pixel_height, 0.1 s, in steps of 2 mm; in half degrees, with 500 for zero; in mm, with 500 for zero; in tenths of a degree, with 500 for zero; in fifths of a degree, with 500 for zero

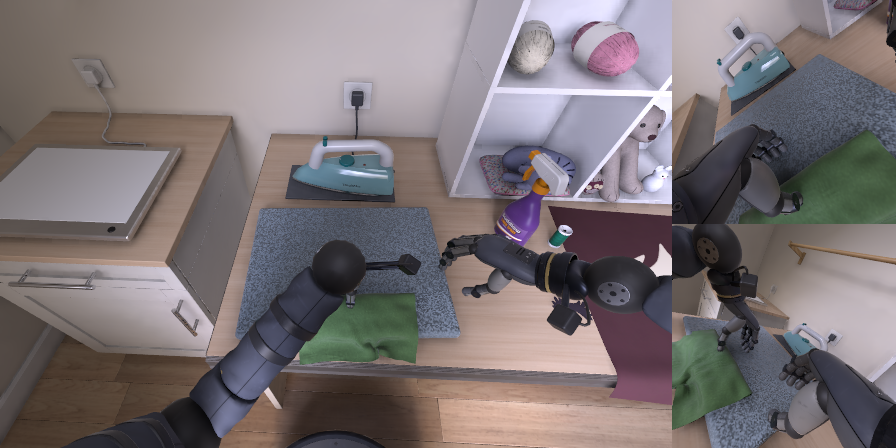R 220 504 297, -37 92 13, -58 -34 74, 43, tips 14 18 124, 21 76 125, 4 76 125, -13 77 122, -27 79 110. L 27 572 316, 5 99 -11, 2 -11 -99, 61, tips 15 -10 124, 21 -86 126, 4 -86 125, -13 -84 122, -27 -86 109. Base. Head 0 50. Camera 1368, 0 77 64, 100 0 0

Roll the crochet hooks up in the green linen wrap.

R456276432t500500500i500499500m500500500r500500500l500499500 L350289399497500500495t500496500i500501500m500502500r500503500l500503500 B500500500 E500499
